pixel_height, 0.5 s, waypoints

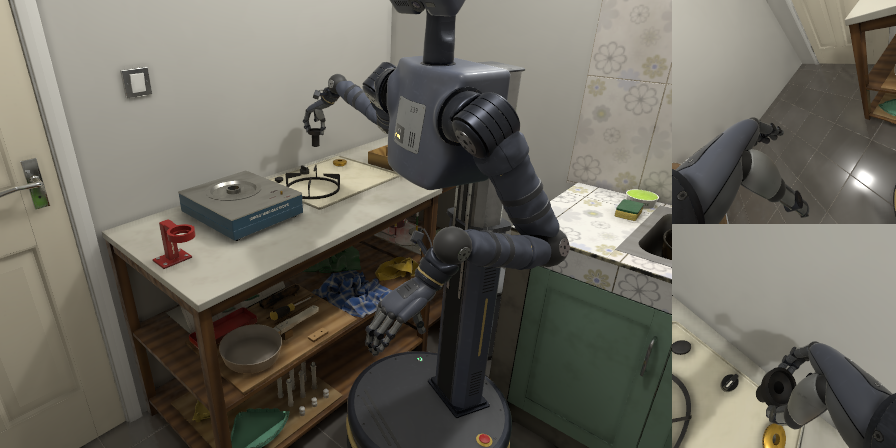R -95 556 1995, -2 100 1, -78 -2 63, 53, tips 15 11 124, 24 79 125, 6 79 126, -10 42 57, -22 41 51. L 112 661 824, 0 100 0, 93 0 36, 96, tips 15 12 123, 21 -106 124, 4 -106 125, -13 -107 122, -28 -104 102. Base. Camera 729, -1 44 90, 100 2 0

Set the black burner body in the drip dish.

R296134184500500500485t501516499i499493499m500492499r500500500l500501499 L395335067500500500500 B500500500
